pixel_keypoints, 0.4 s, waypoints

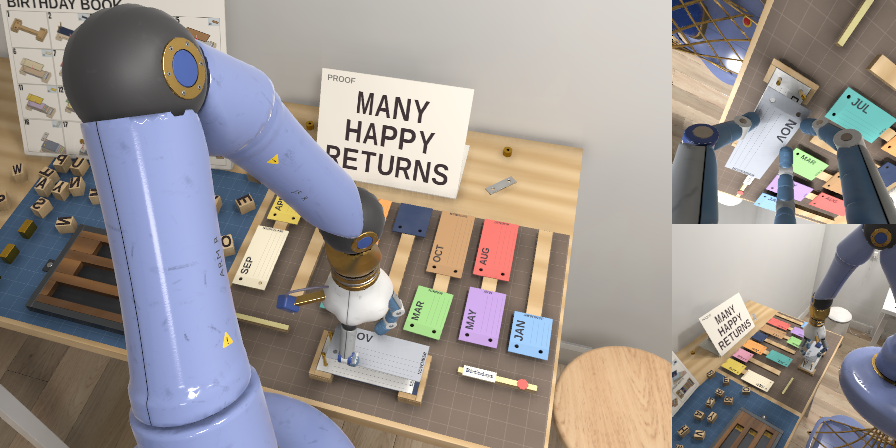R 35 151 928, 7 62 78, 30 -76 58, 48, tips 0 -39 147, 22 17 149, -23 16 149. Base. Camera 896, -7 -62 -78

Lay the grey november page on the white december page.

R506592509507686513517637503t500517495i495493498m507488496 B500500500
